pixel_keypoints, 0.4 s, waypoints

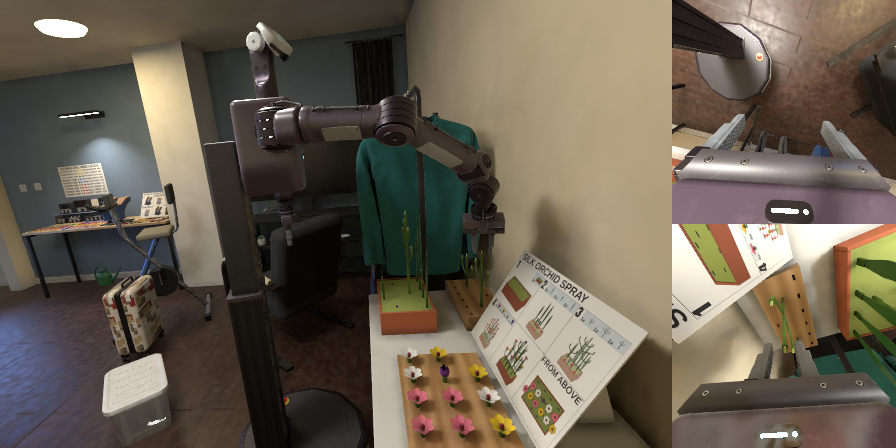R 455 78 1014, 20 84 51, -94 1 35, 31. L -212 71 1507, 10 97 23, -14 -22 97, 110. Base. Camera 614, -10 -97 -24

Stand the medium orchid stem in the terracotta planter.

R645500516 L450484500453516500453527500 B500500500
